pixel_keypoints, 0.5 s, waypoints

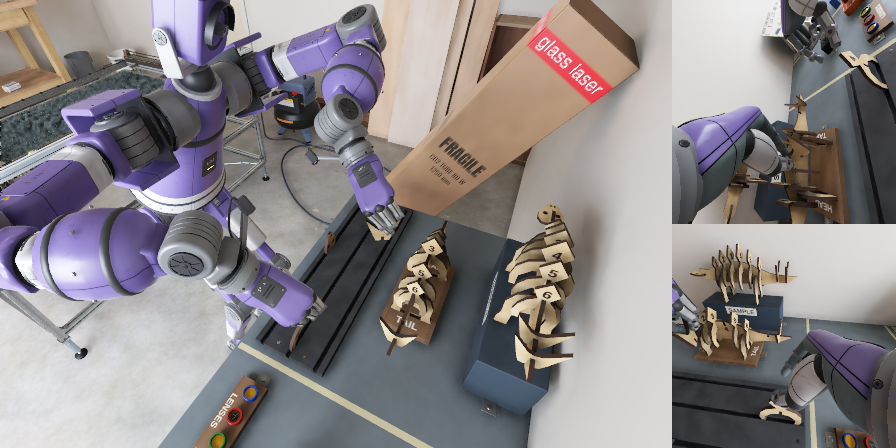R -47 125 591, 23 30 92, 79 50 -36, 14, tips 15 26 125, 15 67 125, 6 43 74, -10 40 66. L 102 6 669, 51 64 57, -11 -62 78, 0, tips 15 -39 125, 16 -56 125, 7 -44 69, -10 -41 61. Base. Camera 640, -2 -72 -70

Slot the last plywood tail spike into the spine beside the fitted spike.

R445602519463606515476621520t500500500i500500500m500500500r500500500 L547520360577599342574612339t501495498i501504499m500500500r500500500 B500500500
